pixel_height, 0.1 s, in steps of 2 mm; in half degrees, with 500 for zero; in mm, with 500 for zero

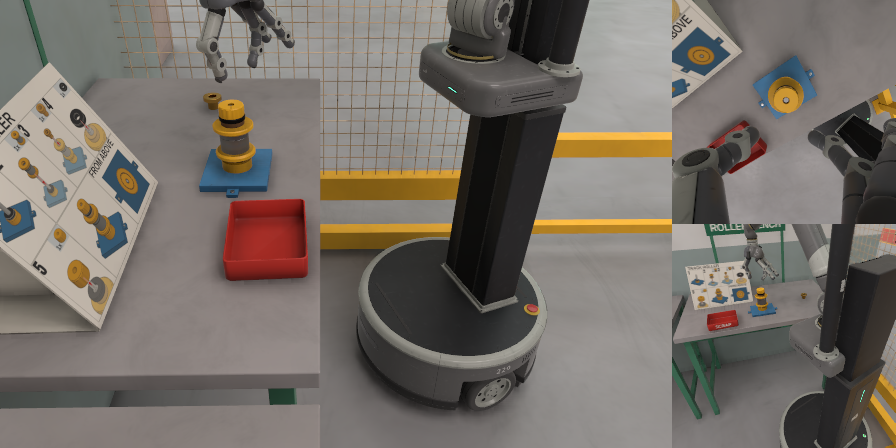R -185 376 1035, 1 100 0, 55 0 83, 65, tips 0 -45 176, 30 124 157, 0 43 178, -30 124 157. Camera 1490, 1 59 81, 100 -1 0

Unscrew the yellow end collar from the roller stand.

R227063554501535501501t500500500i500500500m500500499r500500500
